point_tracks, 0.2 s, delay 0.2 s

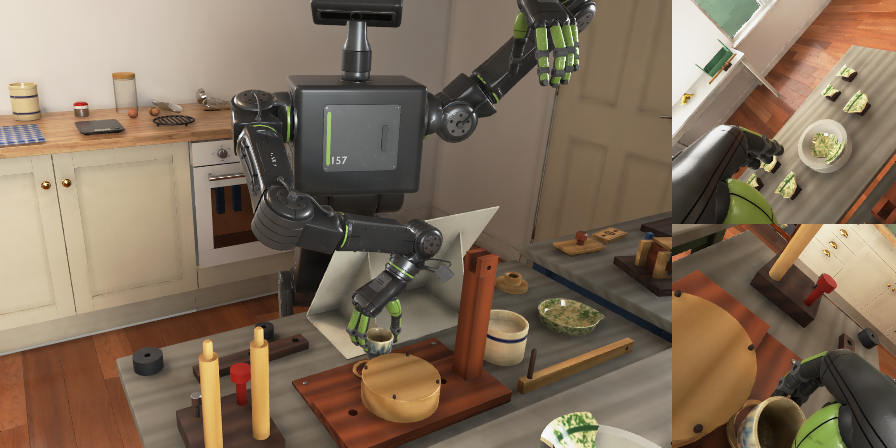R 76 230 1161, -3 93 37, -88 15 -46, 49, tips 20 6 124, 25 70 125, 6 69 124, -10 43 56, -22 42 51. L 321 -250 972, -3 93 37, -19 -37 91, 96, tips 15 12 123, 21 -106 124, 4 -106 125, -13 -107 122, -28 -104 102. Base. Camera 1483, 3 -93 -37
0: (377.2, 285.6, 1.116)
1: (388.2, 335.3, 1.177)
2: (358.6, 343.9, 1.145)
3: (0.020, 0.006, 0.124)
4: (0.025, 0.070, 0.125)
5: (0.006, 0.069, 0.124)
6: (-0.010, 0.043, 0.056)
7: (-0.022, 0.042, 0.051)
10: (540.6, -5.7, 0.927)
11: (512.6, 67.5, 1.024)
12: (547.0, 77.2, 0.919)
13: (0.015, 0.012, 0.123)
14: (0.021, -0.106, 0.124)
15: (0.004, -0.106, 0.125)
16: (-0.013, -0.107, 0.122)
17: (-0.028, -0.104, 0.102)
base: (0.000, 0.000, 0.000)

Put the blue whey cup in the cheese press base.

0: (375.7, 285.3, 1.117)
1: (383.6, 335.8, 1.174)
2: (360.5, 342.5, 1.149)
3: (0.020, 0.030, 0.122)
4: (0.023, 0.062, 0.123)
5: (0.005, 0.058, 0.119)
7: (-0.021, 0.042, 0.050)
10: (540.4, -5.8, 0.927)
11: (512.5, 67.4, 1.024)
12: (546.8, 77.1, 0.919)
